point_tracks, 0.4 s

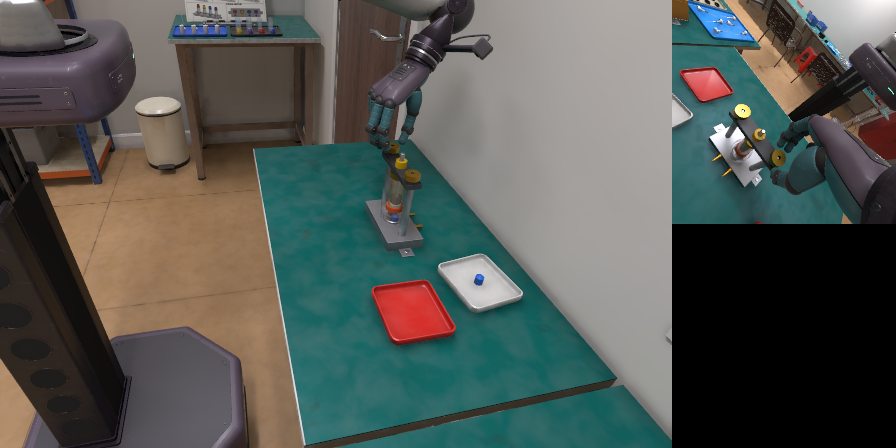R 106 -153 768, -3 81 59, -81 32 -48, 31, tips 15 24 124, 24 70 125, 6 70 125, -10 40 66, -22 39 59. Base. Camera 485, 5 -81 -59
0: (400.5, 73.3, 0.697)
1: (402.7, 136.7, 0.780)
2: (381.8, 143.0, 0.756)
3: (0.015, 0.024, 0.124)
4: (0.024, 0.070, 0.125)
5: (0.006, 0.070, 0.125)
6: (-0.010, 0.040, 0.066)
7: (-0.022, 0.039, 0.059)
base: (0.000, 0.000, 0.000)

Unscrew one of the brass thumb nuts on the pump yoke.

0: (400.7, 72.5, 0.695)
1: (405.2, 142.4, 0.757)
2: (378.9, 135.9, 0.775)
7: (-0.021, 0.039, 0.059)
